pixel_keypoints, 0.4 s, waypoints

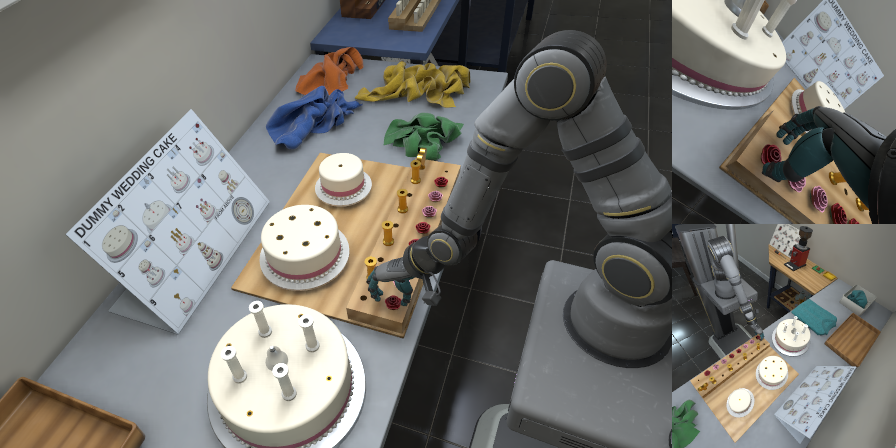R 107 143 1009, 10 70 71, -91 -22 35, 38, tips 12 14 105, 20 65 105, 5 65 106. Base. Camera 902, -11 -70 -71

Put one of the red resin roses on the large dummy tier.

R553555511567619512542608510t501501500i500499500m500499500 B500500500
